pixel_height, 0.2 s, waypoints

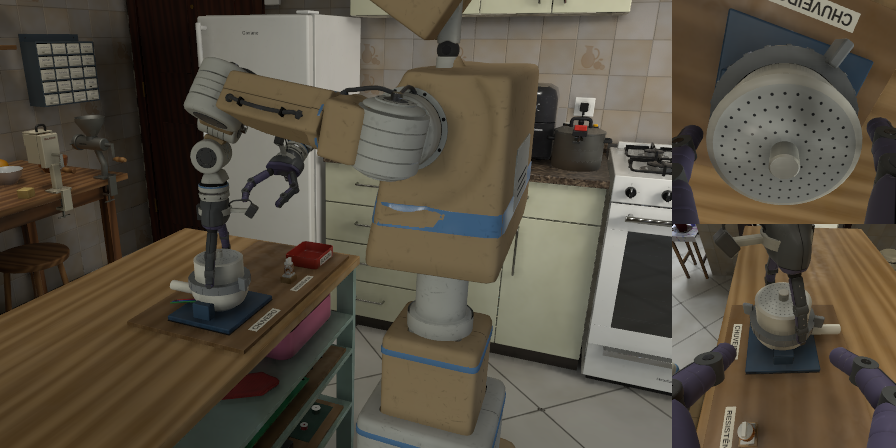R -165 351 1217, -40 50 -77, -89 -1 46, 74, tips 0 -46 146, 0 44 147. L -242 453 1068, -1 100 0, -4 0 -100, 126, tips 0 74 147, 0 -73 147. Base. Camera 562, 0 32 95, 100 0 0

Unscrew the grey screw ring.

R262198212500500500501t500500500i500500500 L218261119500555500499t500500500i500500500 B500500500
